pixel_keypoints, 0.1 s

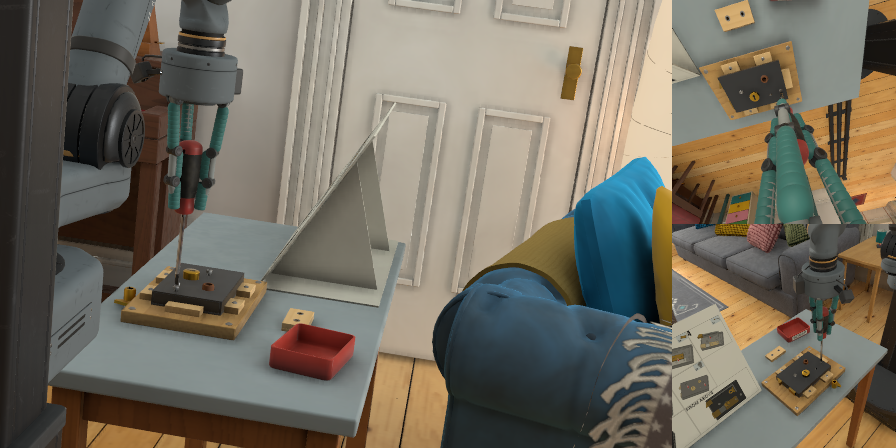R -206 -36 1518, -13 96 23, 36 26 -90, 28. Camera 529, 12 -96 -24

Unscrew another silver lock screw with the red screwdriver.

R358331500352457492348462508
